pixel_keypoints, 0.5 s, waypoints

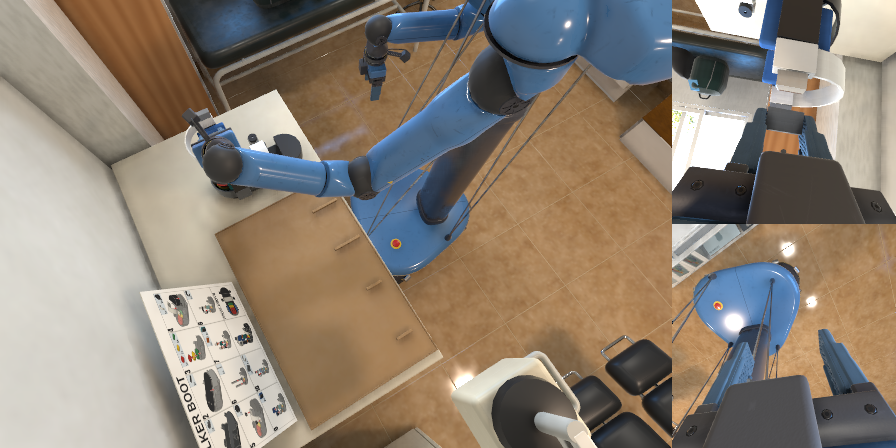R 117 -445 1241, 1 34 94, -18 -92 34, 72. L -298 -208 928, -36 -41 84, -88 45 -16, 37. Base. Camera 1121, -1 -34 -94

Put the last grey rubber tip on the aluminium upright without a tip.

R538253500538311500532277500 L388404499378387503386381496 B500500500
